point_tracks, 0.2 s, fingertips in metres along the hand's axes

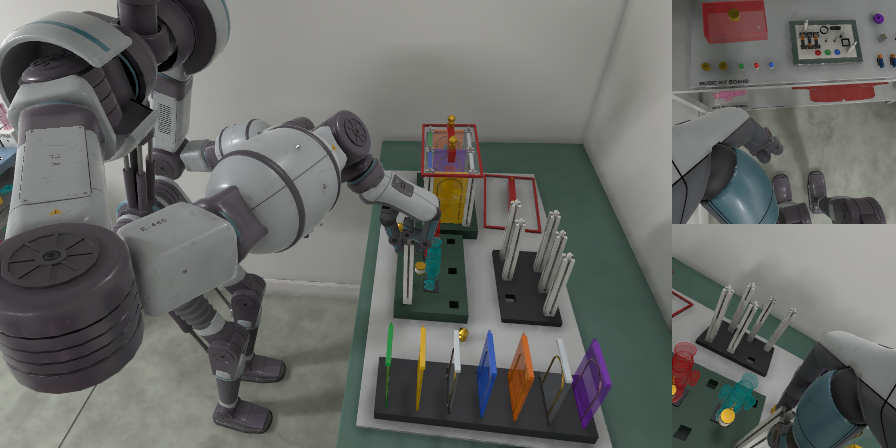R 139 41 849, 9 76 64, 96 11 -27, 5, tips 22 38 153, 25 70 155, 9 56 79. L -141 -10 1328, -58 80 15, -76 -47 -46, 119, tips 21 14 152, 30 -130 154, 6 -130 154. Base. Camera 1635, -7 -75 -65
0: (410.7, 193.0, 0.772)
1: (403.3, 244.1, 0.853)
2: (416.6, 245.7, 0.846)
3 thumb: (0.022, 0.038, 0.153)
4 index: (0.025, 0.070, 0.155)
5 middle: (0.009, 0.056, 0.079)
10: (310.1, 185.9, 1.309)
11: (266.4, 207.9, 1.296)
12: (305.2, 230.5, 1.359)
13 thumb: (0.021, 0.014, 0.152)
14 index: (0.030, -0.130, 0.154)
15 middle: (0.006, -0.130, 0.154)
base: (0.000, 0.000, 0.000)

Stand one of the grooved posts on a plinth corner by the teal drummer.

0: (410.6, 193.7, 0.772)
1: (404.4, 244.8, 0.852)
2: (415.2, 246.0, 0.847)
3 thumb: (0.024, 0.055, 0.149)
4 index: (0.027, 0.055, 0.149)
5 middle: (0.009, 0.056, 0.078)
10: (310.0, 186.0, 1.309)
11: (266.4, 208.0, 1.296)
12: (305.1, 230.5, 1.359)
